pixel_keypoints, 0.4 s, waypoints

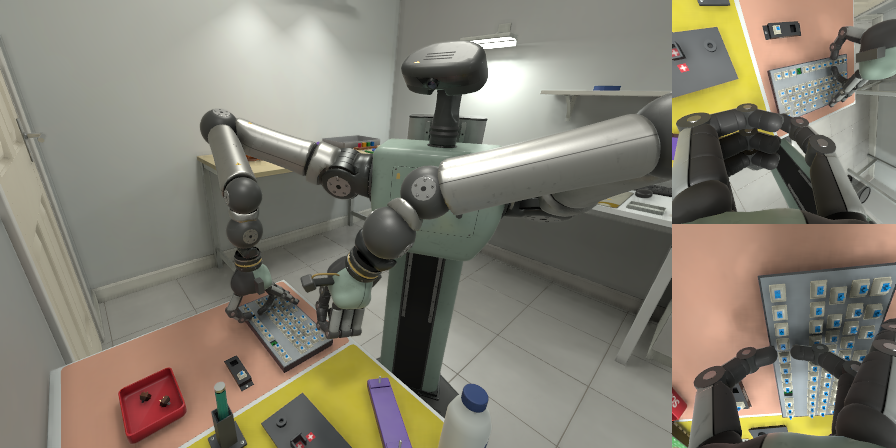R -199 228 757, -1 92 40, 78 -24 57, 13, tips 0 -16 129, 23 102 129, 0 15 131, -23 103 129. L -24 173 585, -43 69 58, -31 -72 62, 0, tips 0 -1 145, 23 -11 108, 0 -12 108, -23 -11 108. Base. Camera 540, 2 -92 -39

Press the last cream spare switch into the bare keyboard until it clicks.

R410567462409636464425625470t500499500i500500500r500500500 Lt500500500i500500499m500500500r500499500 B500500500
